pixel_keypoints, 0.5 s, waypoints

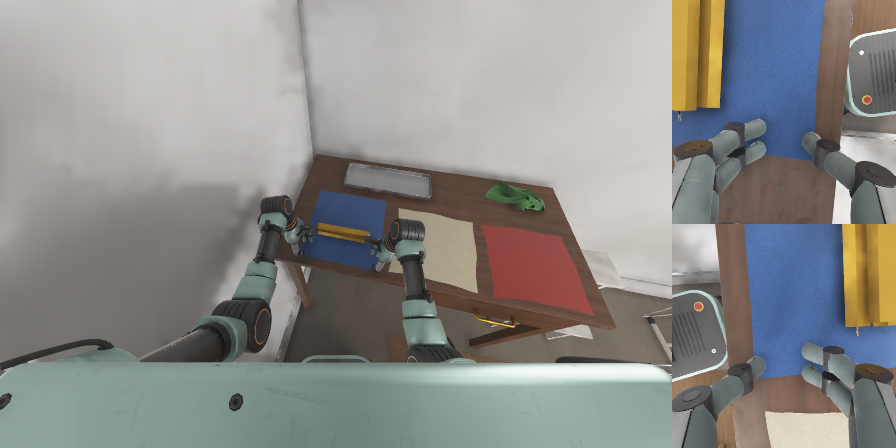R 138 126 801, -22 45 87, 24 -84 49, 34, tips 0 -26 146, 12 25 147, -12 25 147. L -114 80 834, 24 54 81, -20 84 -50, 34, tips 0 26 146, 12 -25 147, -12 -25 147. Base. Head 0 55. Camera 1558, 0 -57 -82

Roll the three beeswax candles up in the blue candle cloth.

R552535508536562508539542507t500500500i500500500m500501500 L457507509467543505471520511t500500500i500500500m500500500 B500500500 E500500
